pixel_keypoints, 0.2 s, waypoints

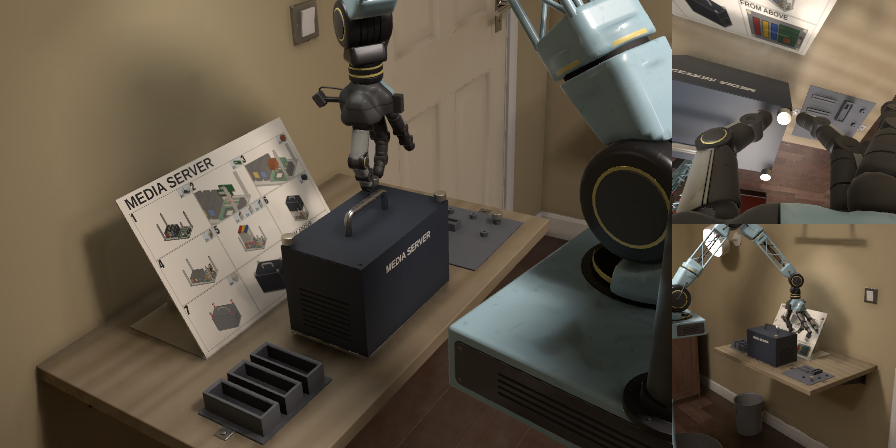R 67 -95 1461, 8 89 46, 40 -45 80, 32, tips 0 -28 176, 30 123 158, 0 27 178, -30 121 161. Base. Camera 796, -8 -88 -46

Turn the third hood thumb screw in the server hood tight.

R532329500537431497535412503t500500500i500501498m500500500r500504497
